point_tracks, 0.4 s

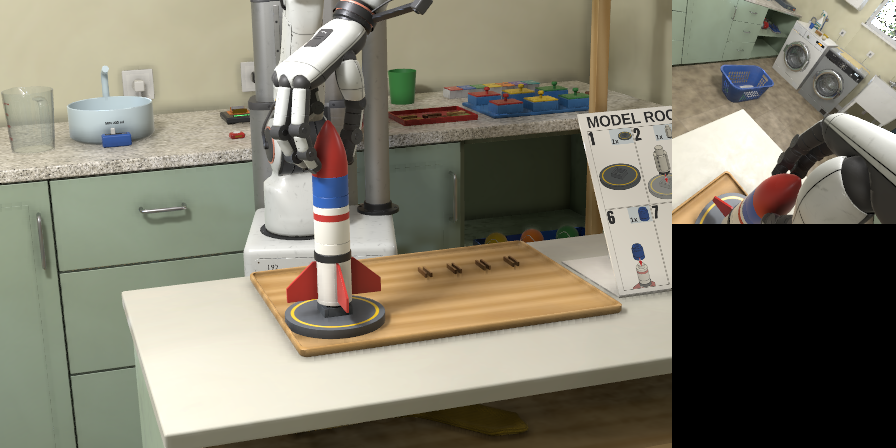R -14 -99 1589, 8 97 23, -82 19 -53, 40, tips 22 34 176, 34 96 178, 8 93 177, -14 61 79, -31 59 72. Base. Camera 602, -3 -96 -28
0: (318.7, 70.4, 1.562)
1: (342.7, 150.9, 1.605)
2: (308.1, 157.5, 1.573)
3: (0.022, 0.034, 0.176)
4: (0.034, 0.096, 0.178)
5: (0.008, 0.093, 0.177)
6: (-0.014, 0.061, 0.079)
7: (-0.031, 0.059, 0.072)
base: (0.000, 0.000, 0.000)

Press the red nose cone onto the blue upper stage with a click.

0: (319.9, 75.6, 1.563)
1: (339.0, 156.5, 1.604)
2: (313.0, 161.6, 1.581)
3: (0.025, 0.076, 0.161)
4: (0.031, 0.075, 0.171)
5: (0.008, 0.074, 0.170)
6: (-0.015, 0.062, 0.078)
